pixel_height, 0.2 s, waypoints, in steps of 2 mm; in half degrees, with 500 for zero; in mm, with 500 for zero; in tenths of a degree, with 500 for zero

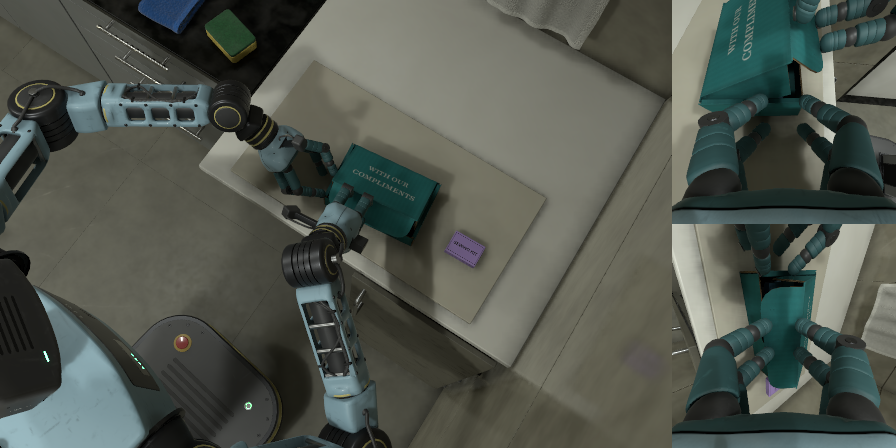R 33 1110 362, 31 72 62, 33 -69 64, 23, tips 19 -20 131, 19 19 131, -19 19 131, -19 -19 131. L -29 1162 432, 67 64 -37, -48 0 -88, 31, tips 18 23 131, 19 -25 132, -19 -24 132, -19 23 131. Base. Camera 2045, 0 96 29, 100 0 0

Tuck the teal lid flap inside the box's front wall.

R355206468500498500501t500500500i500500500m500500501r500500500 L323180439500495500499t500500500i500501499m500500500r500500501 B500500500
